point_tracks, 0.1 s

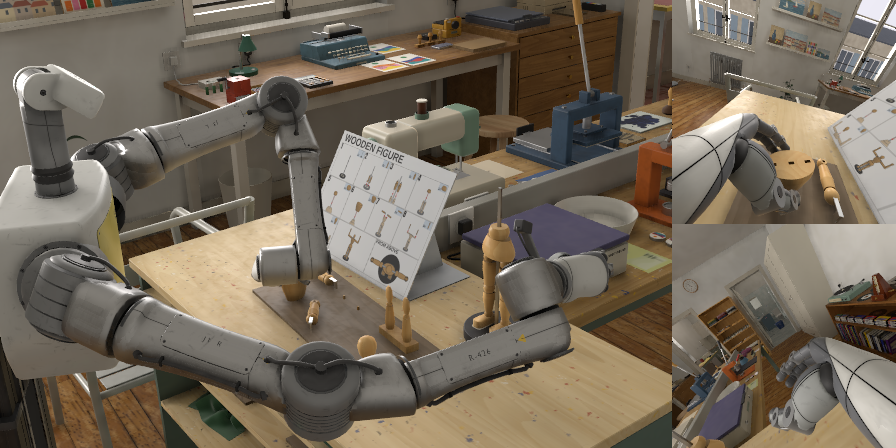R 383 65 1437, 2 -1 100, 100 -5 -2, 39, tips 14 23 134, 26 78 136, 7 78 135, -11 43 71. L -96 113 1924, 49 34 81, 80 21 -57, 55, tips 13 -16 134, 26 -87 135, 7 -87 135, -11 -44 71. Base. Camera 939, -5 -91 -40
0: (587.4, 267.4, 1.317)
1: (550.0, 263.6, 1.437)
2: (585.7, 261.9, 1.436)
3: (0.014, 0.023, 0.134)
4: (0.026, 0.078, 0.136)
5: (0.007, 0.078, 0.135)
6: (-0.011, 0.043, 0.071)
10: (261.4, 257.7, 1.828)
11: (304.8, 278.5, 1.903)
12: (278.5, 270.4, 1.946)
13: (0.013, -0.016, 0.134)
14: (0.026, -0.087, 0.135)
15: (0.007, -0.087, 0.135)
16: (-0.011, -0.044, 0.071)
base: (0.000, 0.000, 0.000)

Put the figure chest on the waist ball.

0: (587.4, 267.5, 1.317)
1: (549.9, 263.6, 1.437)
2: (585.7, 261.9, 1.436)
4: (0.026, 0.079, 0.135)
6: (-0.011, 0.044, 0.071)
10: (261.2, 257.6, 1.827)
11: (304.4, 278.4, 1.903)
12: (278.8, 270.4, 1.945)
13: (0.013, -0.017, 0.134)
14: (0.026, -0.085, 0.135)
15: (0.007, -0.086, 0.135)
